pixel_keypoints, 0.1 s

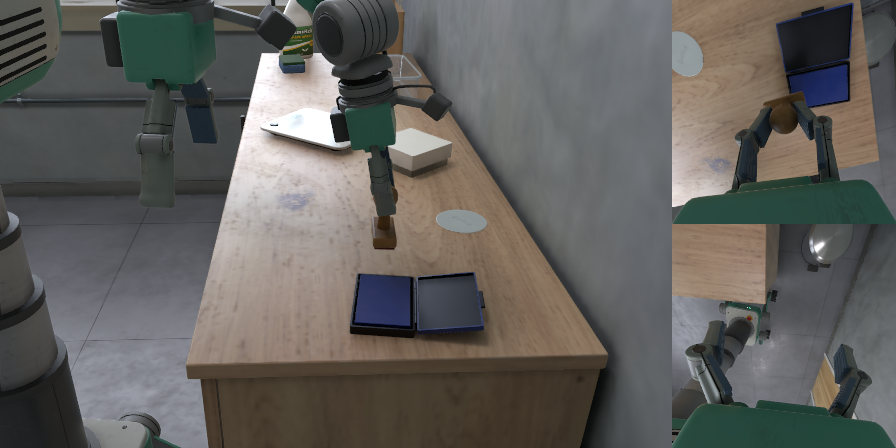R -127 -45 532, -1 88 47, -8 47 -88, 116. L 63 -31 802, 19 87 45, -10 47 -88, 26. Base. Camera 468, 1 -88 -47

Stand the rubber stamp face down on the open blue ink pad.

R333202500 L534357448549508453552488444 B500500500
